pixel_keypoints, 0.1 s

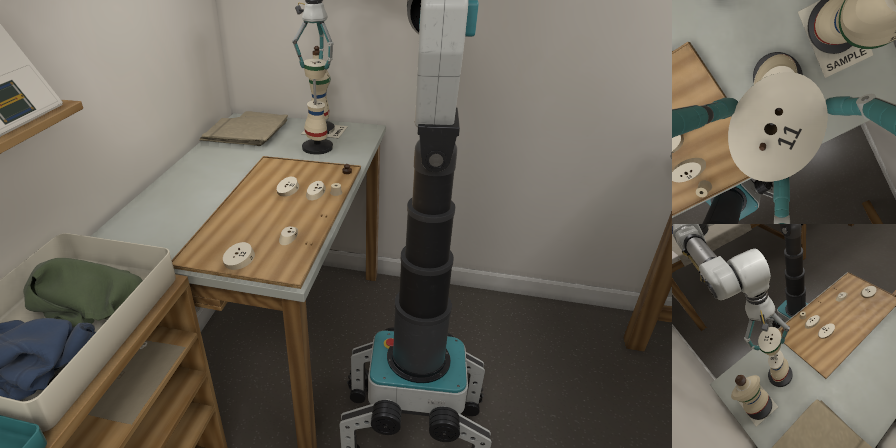R -66 -568 1843, 3 83 55, 96 -18 21, 84, tips 0 -51 199, 42 22 199, -41 21 199. Base. Camera 1652, -3 -84 -55

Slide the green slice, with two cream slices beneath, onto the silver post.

R479209501468263502493259500t500523498i480482496m518484496 B500500500
